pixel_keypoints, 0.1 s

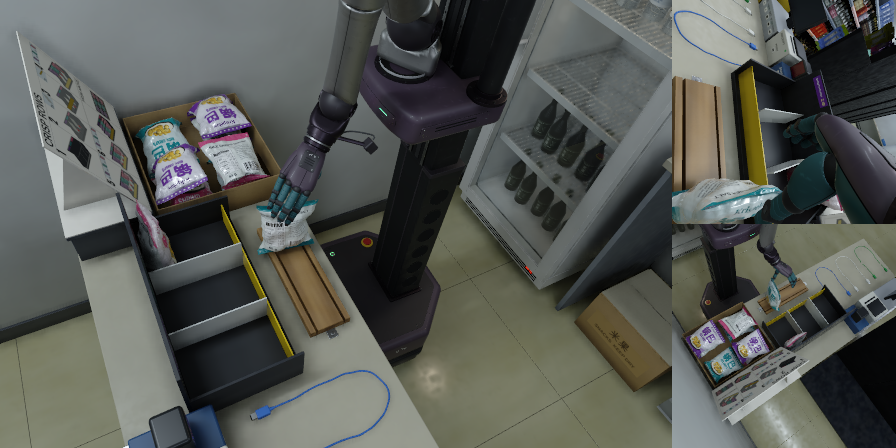R -92 -48 1127, -39 54 74, -25 71 -66, 96, tips 15 -10 124, 21 101 125, 4 102 125, -13 102 121, -28 101 104. Base. Camera 1896, 8 -63 -77

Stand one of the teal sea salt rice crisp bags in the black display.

R470397515459436507452483505t500505500i500496500m500496499r500496500l500498501 B500500500
